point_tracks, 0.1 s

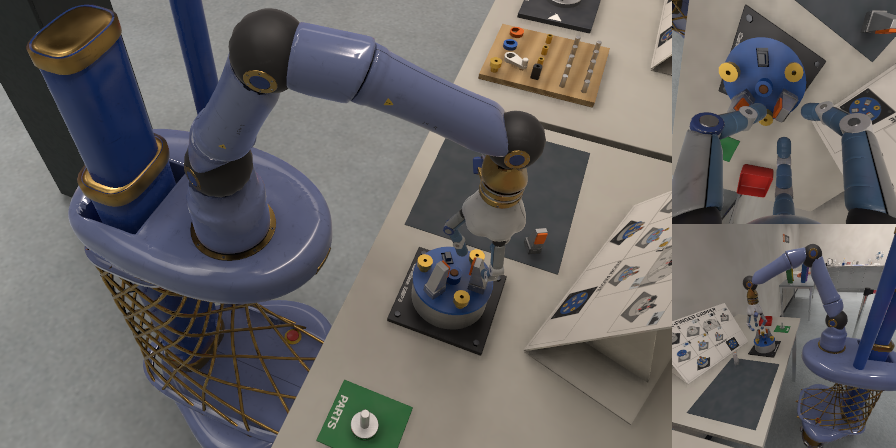R 232 50 989, 2 62 78, 92 31 -26, 44, tips 0 -30 146, 26 15 147, -26 15 146. Base. Camera 1817, -2 -62 -78
0: (495.0, 205.8, 0.895)
1: (461.4, 248.1, 0.998)
2: (501.0, 261.0, 0.981)
3: (0.000, -0.030, 0.146)
4: (0.026, 0.015, 0.147)
5: (-0.026, 0.015, 0.146)
base: (0.000, 0.000, 0.000)

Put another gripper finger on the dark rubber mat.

0: (494.4, 209.0, 0.900)
1: (462.5, 251.3, 1.001)
2: (498.8, 263.3, 0.986)
3: (0.000, -0.026, 0.146)
4: (0.022, 0.013, 0.147)
5: (-0.022, 0.013, 0.146)
